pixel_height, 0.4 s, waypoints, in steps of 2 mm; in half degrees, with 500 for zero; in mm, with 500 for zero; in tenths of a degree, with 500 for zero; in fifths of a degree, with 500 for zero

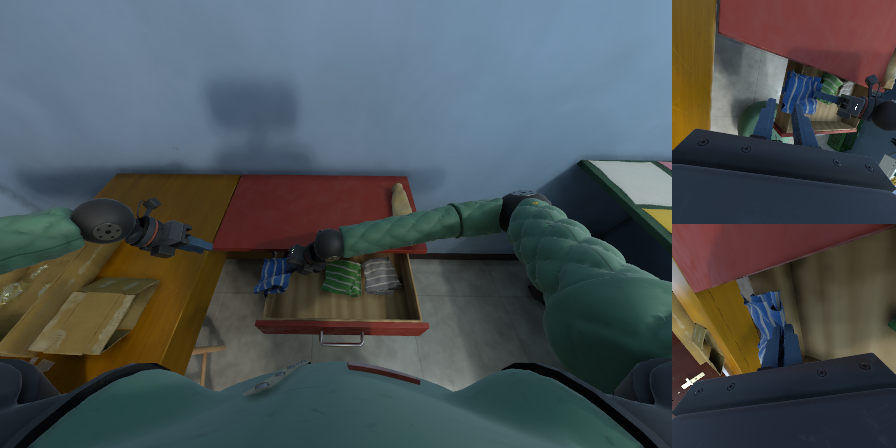R -148 677 340, -64 77 4, 77 64 -1, 4. L -361 523 326, 42 87 25, 90 -43 -1, 24. Base. Head 0 52. Camera 1434, 0 79 62, 100 0 0

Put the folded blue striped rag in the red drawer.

R303271355508506507502 L202247456 B500500500 E501500
